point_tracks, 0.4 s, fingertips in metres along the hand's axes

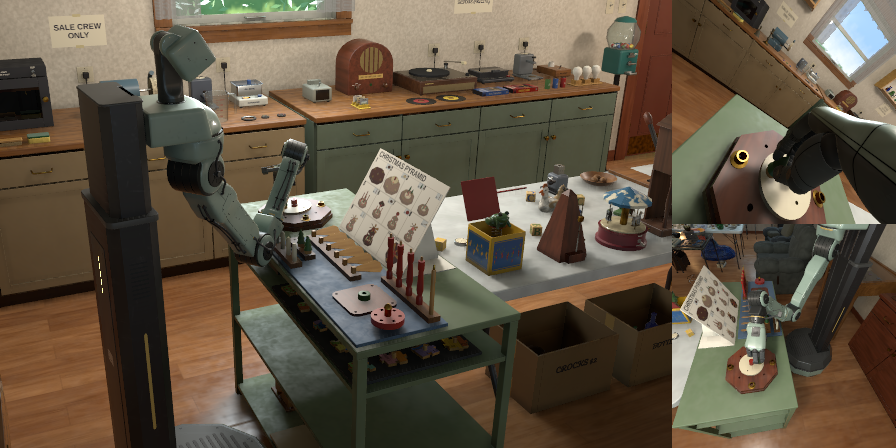R -179 -91 2554, 1 85 53, -27 -51 81, 5, tips 18 43 148, 31 67 150, 8 66 149, -13 52 67. Base. Camera 1772, 1 -92 -38
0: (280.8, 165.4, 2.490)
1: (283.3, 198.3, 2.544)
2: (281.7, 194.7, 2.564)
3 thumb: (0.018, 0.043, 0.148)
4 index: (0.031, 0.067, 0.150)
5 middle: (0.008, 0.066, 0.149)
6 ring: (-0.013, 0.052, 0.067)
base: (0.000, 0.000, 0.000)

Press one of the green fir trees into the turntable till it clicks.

0: (280.8, 170.2, 2.494)
1: (283.4, 202.6, 2.550)
2: (282.1, 199.8, 2.566)
3 thumb: (0.023, 0.065, 0.140)
4 index: (0.028, 0.053, 0.145)
5 middle: (0.007, 0.057, 0.144)
